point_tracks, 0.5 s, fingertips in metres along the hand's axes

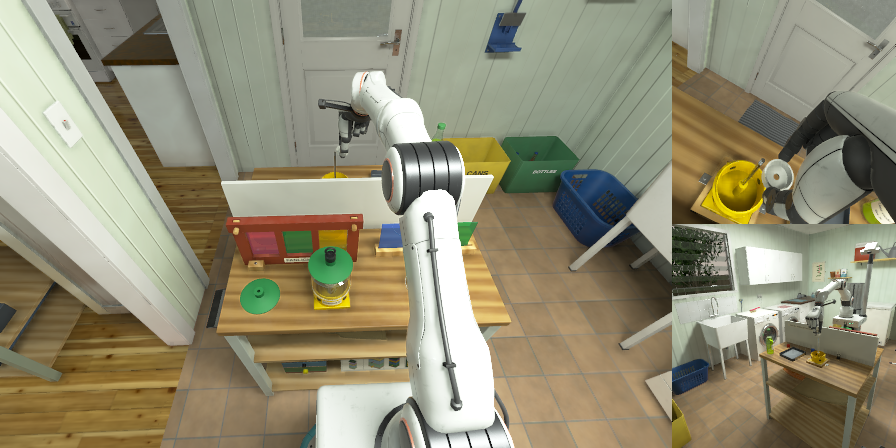R 22 -261 1025, -13 66 74, -4 -75 66, 22, tips 21 37 176, 21 97 178, 9 63 93, -14 59 83, -31 58 75. Base. Camera 827, 0 -67 -74
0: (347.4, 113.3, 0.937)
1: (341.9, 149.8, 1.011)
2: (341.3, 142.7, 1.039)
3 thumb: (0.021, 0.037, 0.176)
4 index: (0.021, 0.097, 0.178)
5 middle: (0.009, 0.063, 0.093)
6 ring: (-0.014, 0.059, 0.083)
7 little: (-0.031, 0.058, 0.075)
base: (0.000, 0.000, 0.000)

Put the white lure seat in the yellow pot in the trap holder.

0: (339.4, 112.7, 0.961)
1: (334.6, 147.1, 1.040)
2: (334.3, 142.7, 1.058)
3 thumb: (0.021, 0.041, 0.176)
4 index: (0.022, 0.093, 0.177)
6 ring: (-0.015, 0.059, 0.083)
7 little: (-0.030, 0.058, 0.074)
